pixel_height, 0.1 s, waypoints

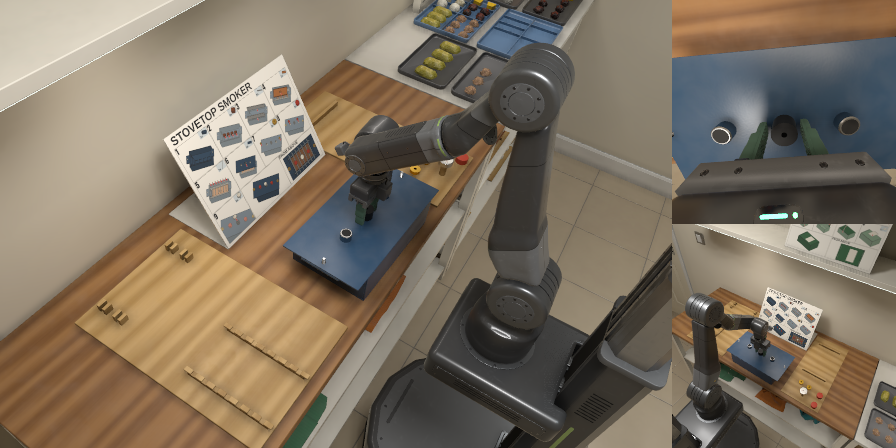R 137 934 859, 0 100 0, 56 0 83, 46. Base. Camera 1036, 5 75 66, 100 -7 0

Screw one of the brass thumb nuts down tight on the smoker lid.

R367206120501501499500 B500501500
